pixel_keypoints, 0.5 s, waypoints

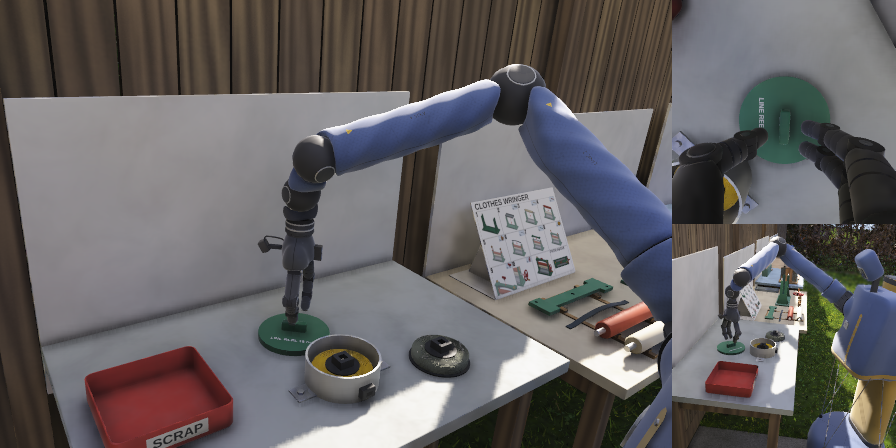R -88 184 1170, -7 94 34, 13 -33 93, 41, tips 0 -32 176, 15 31 178, -15 31 178. Base. Camera 652, 6 -94 -35

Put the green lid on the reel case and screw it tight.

R461567509455652507461629512t500500500i500500500m500500500 B500500500
